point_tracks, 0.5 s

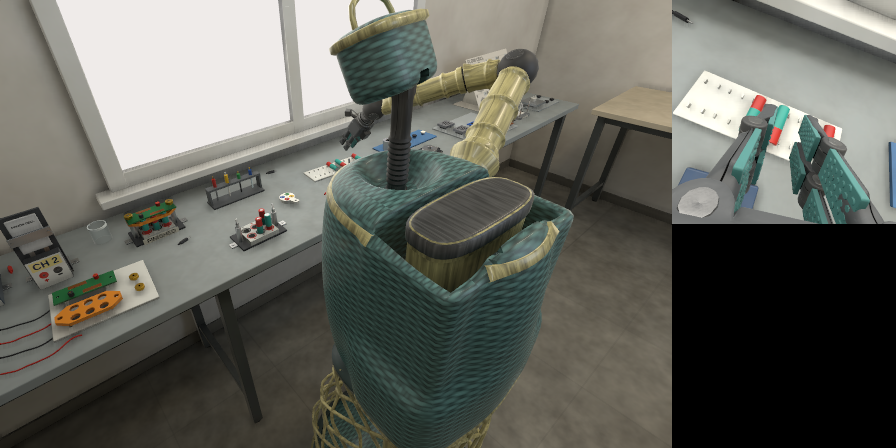R 51 -342 1614, -39 37 85, 75 -41 52, 25. Base. Camera 1637, -3 -82 -58
0: (359.9, 124.6, 1.512)
1: (343.2, 142.9, 1.602)
2: (351.1, 139.7, 1.625)
base: (0.000, 0.000, 0.000)

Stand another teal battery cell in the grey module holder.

0: (374.9, 136.5, 1.589)
1: (356.1, 146.2, 1.685)
2: (364.2, 143.5, 1.706)
